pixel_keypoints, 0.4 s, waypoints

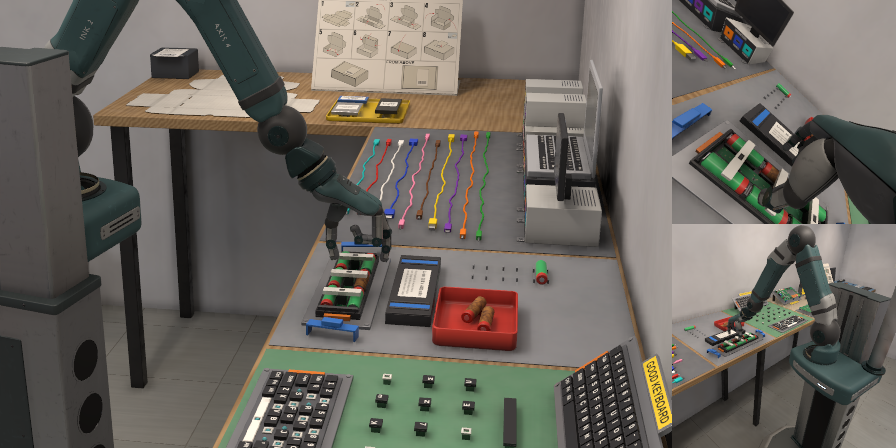R 37 46 1671, 2 93 37, 99 4 -15, 43, tips 15 8 125, 15 88 126, 6 44 74. Base. Camera 681, 0 -94 -35

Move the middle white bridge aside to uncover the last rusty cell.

R511460495491565493533569492t500498500i500500500m500500500 B500500500
